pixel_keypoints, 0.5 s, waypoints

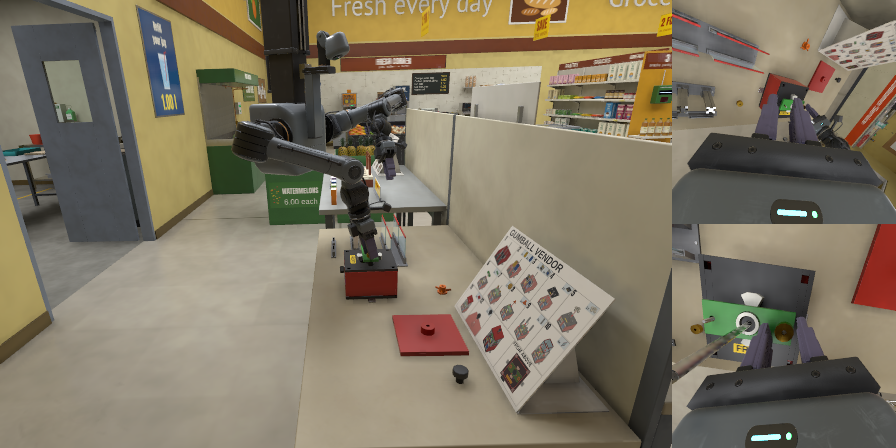R 112 91 1219, 28 88 38, 31 29 -90, 36. L 213 -189 1459, 15 95 -27, 17 -29 -94, 20. Base. Camera 631, -3 -95 -32

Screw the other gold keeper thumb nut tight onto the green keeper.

R522484496529530493534537500 B500500500
